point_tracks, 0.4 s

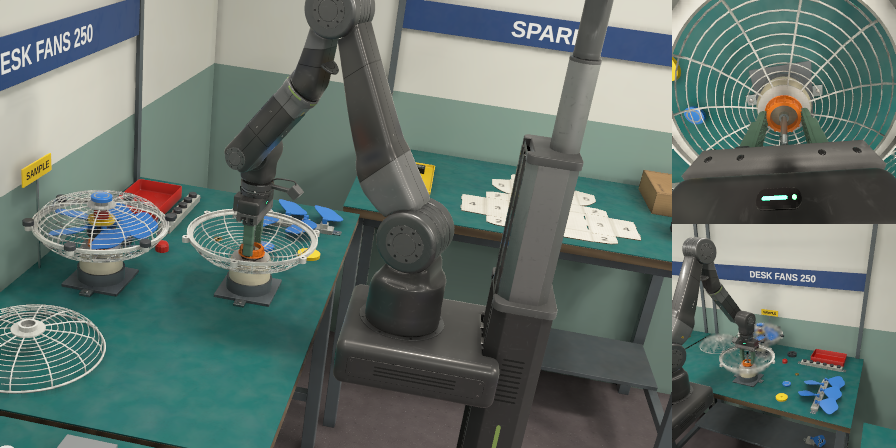R -182 46 1788, -12 91 39, -22 36 -91, 47. Base. Camera 865, 12 -91 -39
0: (255.5, 193.0, 1.742)
1: (255.9, 238.4, 1.818)
2: (246.2, 250.2, 1.757)
base: (0.000, 0.000, 0.000)

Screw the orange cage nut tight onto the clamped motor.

0: (255.7, 193.2, 1.742)
1: (256.6, 237.7, 1.824)
2: (245.9, 251.5, 1.752)
